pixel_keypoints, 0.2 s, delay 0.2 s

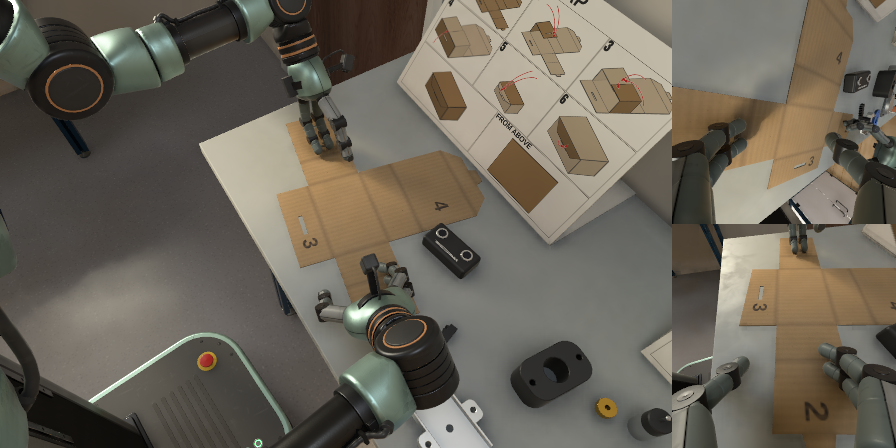R 29 90 738, -23 -21 95, 94 -31 15, 78, tips 0 -47 145, 12 45 147, -12 51 146. L -5 -128 845, 32 86 40, 39 27 -88, 86, tips 0 54 146, 12 -49 147, -12 -49 147. Base. Camera 1500, -1 -52 -85

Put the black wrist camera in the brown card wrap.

R538654495482628491533592496t500499500i500501500m500490501 L442298490486407487458396495t500500499i500492499m500491500 B500500500
